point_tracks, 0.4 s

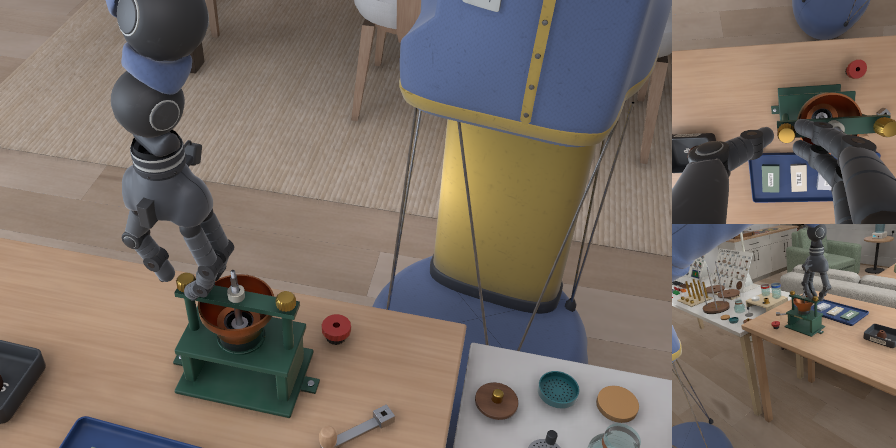R -200 64 1036, 1 74 67, 93 24 -28, 25, tips 0 -25 177, 15 23 178, -15 23 178. Camera 925, 0 -74 -67
0: (166.9, 201.8, 0.956)
1: (165.4, 267.8, 1.043)
2: (196.1, 276.9, 1.030)
3: (0.000, -0.025, 0.177)
4: (0.015, 0.023, 0.178)
5: (-0.015, 0.023, 0.178)

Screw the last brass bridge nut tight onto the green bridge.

0: (167.8, 203.1, 0.954)
1: (164.4, 278.6, 1.028)
2: (198.6, 268.1, 1.042)
5: (-0.015, 0.022, 0.178)
